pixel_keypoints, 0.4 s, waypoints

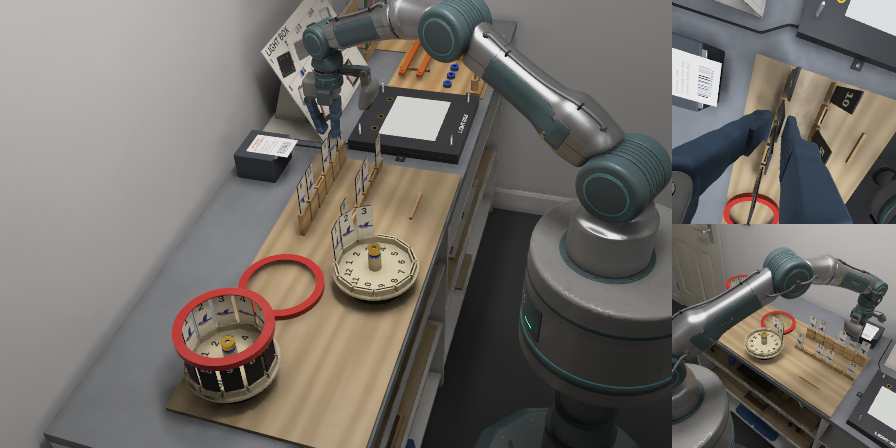R -7 -228 1825, 8 75 65, 95 16 -29, 16. Base. Camera 1175, -7 -75 -65

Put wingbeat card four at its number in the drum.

R492303505489366505503368505 B500500500
